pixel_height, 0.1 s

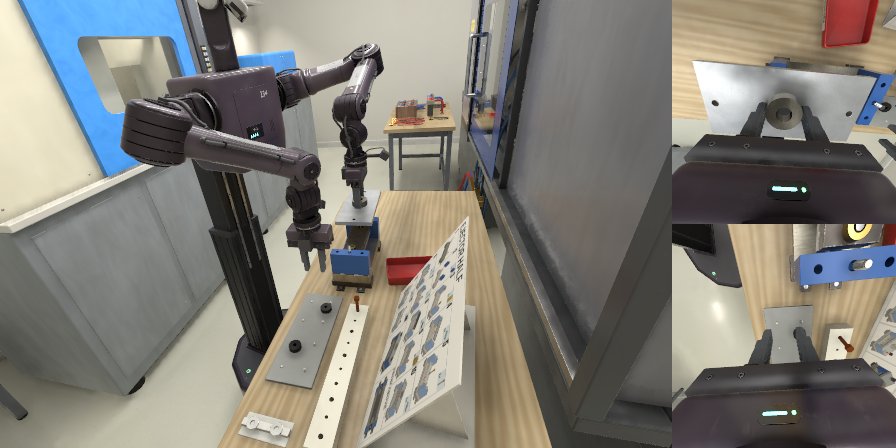R -110 505 683, 0 100 0, 97 0 -24, 34. L 29 434 917, 1 100 0, -24 0 -97, 50. Base. Camera 624, -5 49 87, 99 10 0

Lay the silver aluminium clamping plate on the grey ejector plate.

R314265119500500500500 L358200186500500500490 B500500500
